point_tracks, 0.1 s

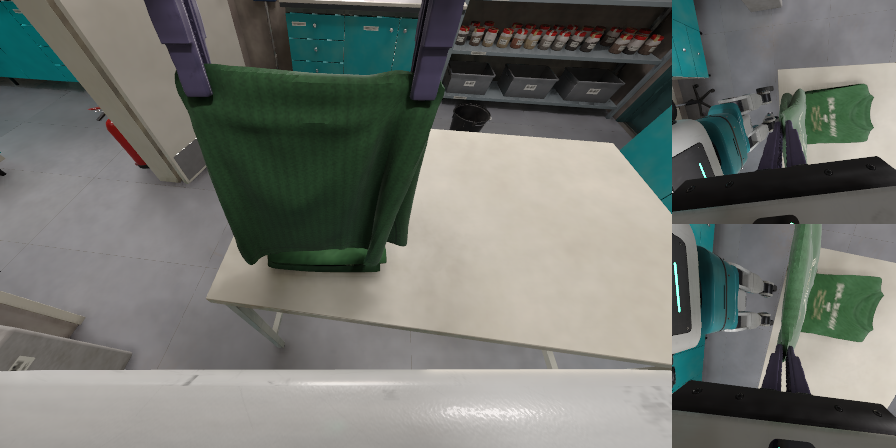R 88 -142 247, -1 71 70, 2 -70 71, 7. L -140 -147 248, 0 71 70, 2 -70 71, 7. Base. Head 0 55. Camera 1344, 0 -57 -82
0: (468.0, -118.0, 0.162)
1: (425.2, 86.7, 0.237)
2: (418.9, 78.9, 0.256)
10: (129.2, -120.7, 0.164)
11: (203.7, 75.8, 0.258)
12: (192.4, 83.2, 0.239)
base: (0.000, 0.000, 0.000)
head: (-0.001, 0.958)

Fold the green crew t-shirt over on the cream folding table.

0: (468.2, -105.1, 0.160)
1: (428.7, 99.3, 0.225)
2: (421.3, 93.0, 0.246)
10: (125.0, -107.9, 0.162)
11: (197.4, 89.8, 0.248)
12: (184.2, 95.5, 0.227)
